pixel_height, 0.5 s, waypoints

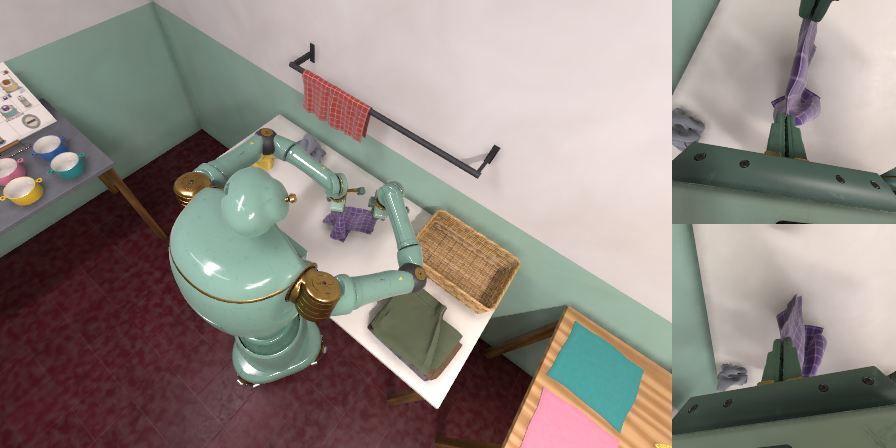R 215 1085 711, -11 95 28, -15 26 -95, 2. L 88 1089 733, 19 96 23, -16 26 -95, 2. Base. Camera 1288, 5 86 51, 100 -6 0

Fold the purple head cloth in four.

R380212204512520495498 L349203200512520495498 B500500500
